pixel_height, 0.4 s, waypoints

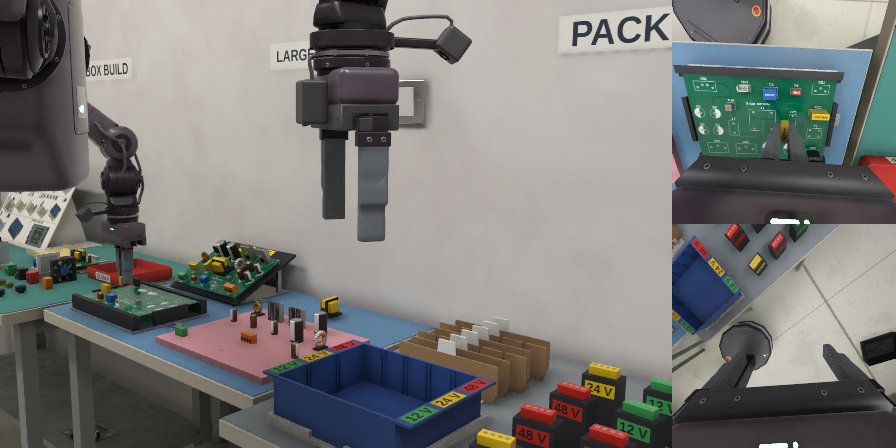R 13 87 597, 0 100 0, 24 0 -97, 110. L -450 348 1469, 1 100 0, -70 1 72, 9. Base. Camera 409, 0 16 99, 100 0 0

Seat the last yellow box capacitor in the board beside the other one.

R350215322 L122282044500495501497 B500500500
